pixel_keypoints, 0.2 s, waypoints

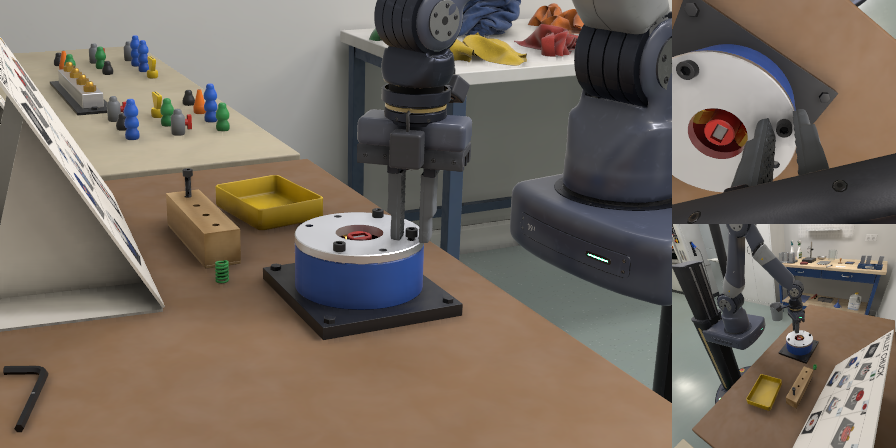R 80 5 1158, -1 95 32, 96 10 -26, 19. Base. Camera 1329, 0 -95 -33

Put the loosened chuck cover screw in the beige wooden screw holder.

R578341500559500505590512495 B500500500
